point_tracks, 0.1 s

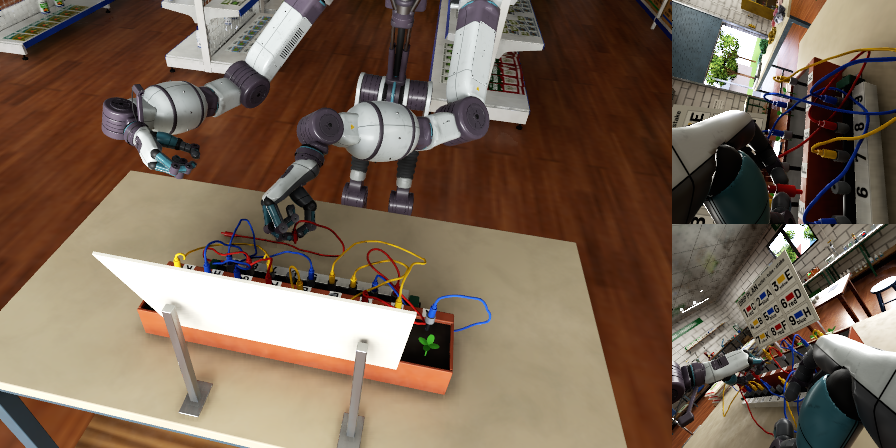R -338 -151 1166, 94 27 23, 0 64 -77, 13, tips 24 35 134, 26 81 135, 9 54 93. L -90 35 1030, 24 97 8, 83 -24 49, 1, tips 22 -39 133, 28 -65 136, 8 -56 79. Base. Camera 861, 4 -75 -66
0: (146.8, 146.5, 1.139)
1: (198.5, 157.8, 1.179)
2: (195.6, 165.0, 1.154)
3: (0.024, 0.035, 0.134)
4: (0.026, 0.081, 0.135)
5: (0.009, 0.054, 0.093)
10: (279.7, 185.0, 1.021)
11: (297.6, 237.8, 1.035)
12: (289.1, 240.3, 1.025)
13: (0.022, -0.039, 0.133)
14: (0.028, -0.065, 0.136)
15: (0.008, -0.056, 0.079)
base: (0.000, 0.000, 0.000)

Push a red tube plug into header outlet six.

0: (149.4, 156.9, 1.121)
1: (201.5, 168.3, 1.168)
2: (199.3, 175.9, 1.143)
4: (0.026, 0.082, 0.135)
5: (0.009, 0.055, 0.092)
10: (278.1, 197.1, 1.026)
11: (295.4, 249.7, 1.040)
12: (287.1, 252.1, 1.030)
13: (0.026, -0.056, 0.126)
14: (0.031, -0.049, 0.126)
